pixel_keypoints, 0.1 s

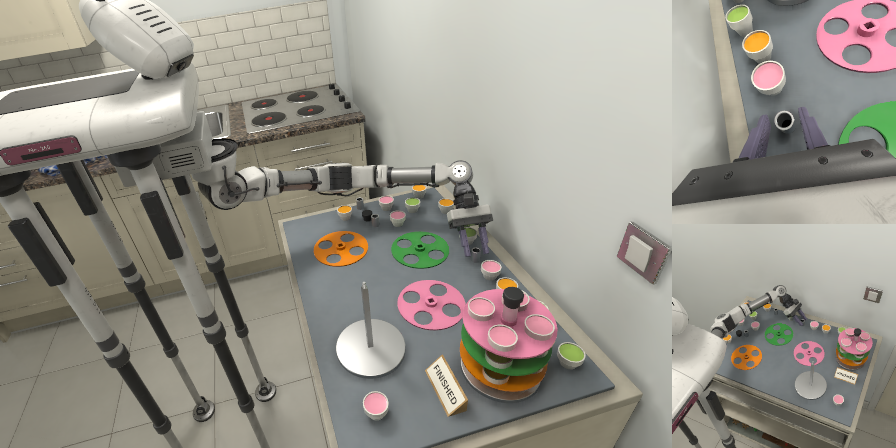R 388 74 1145, 15 98 -17, -99 15 -1, 40. Base. Camera 808, -11 -81 -58

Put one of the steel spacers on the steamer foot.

R630478504642540504635542504 B500500500
